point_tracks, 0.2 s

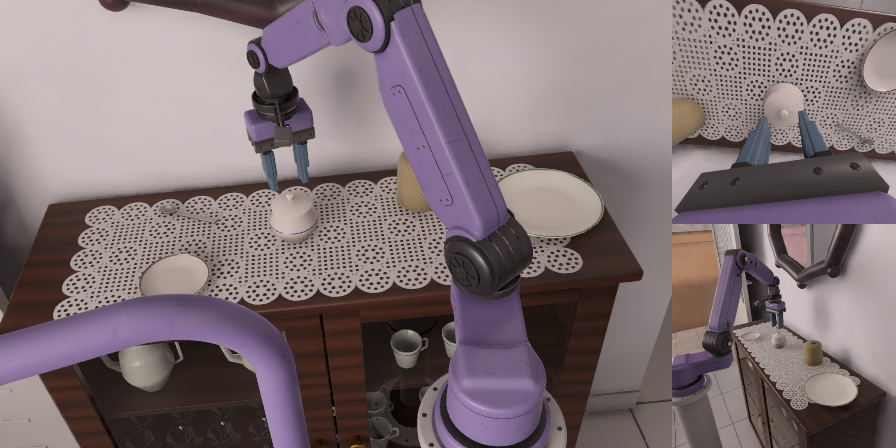R -78 -76 1102, 8 76 65, -93 28 -22, 40. Camera 771, -8 -76 -65
0: (276.7, 111.0, 1.025)
1: (304.2, 170.7, 1.109)
2: (268.7, 180.6, 1.096)

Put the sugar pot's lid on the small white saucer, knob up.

0: (278.5, 123.0, 1.038)
1: (305.5, 181.1, 1.122)
2: (270.5, 191.0, 1.109)
